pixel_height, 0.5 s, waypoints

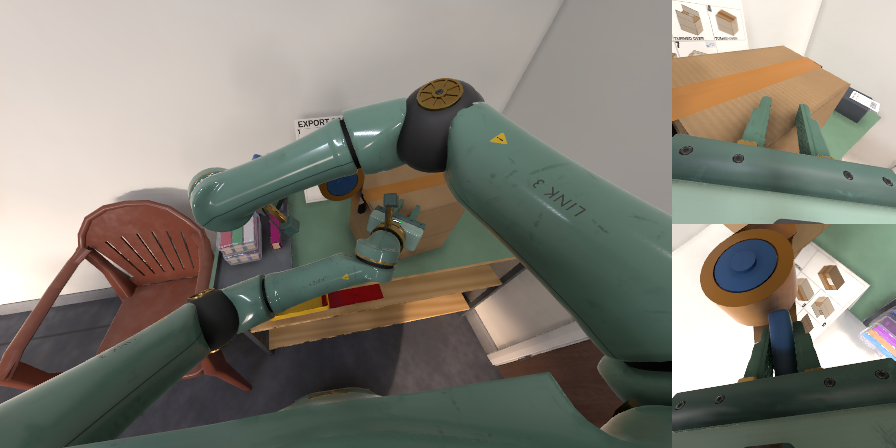R -74 308 399, 42 42 80, -50 85 -18, 22. L 178 395 386, 51 21 83, 85 0 -53, 30. Base. Head -7 50. Camera 633, 0 77 64, 100 0 0

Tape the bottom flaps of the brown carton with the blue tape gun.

R305181304501500498478 L405209226497500503500 B500500500 E501500
